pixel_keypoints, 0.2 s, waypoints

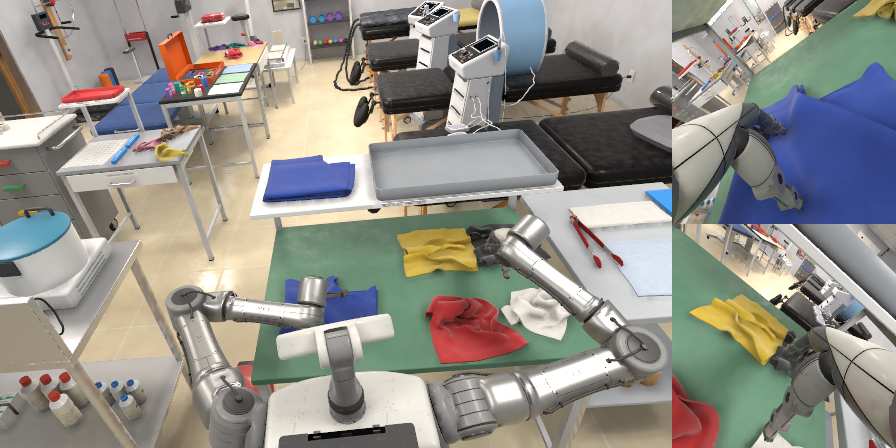R 490 111 1323, 10 76 64, -7 -64 77, 104, tips 9 -10 133, 25 113 135, 7 113 136, -11 113 132. L -54 280 1370, 10 80 59, 25 55 -79, 97, tips 10 5 134, 25 -104 137, 6 -113 135, -12 -113 131. Base. Camera 1028, -10 -81 -57

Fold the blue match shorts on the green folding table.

R664509501t500500500i500500500m500499500r500500500 L477591501486650504478615498t499501499i500502501m500501500r500500500 B491500500
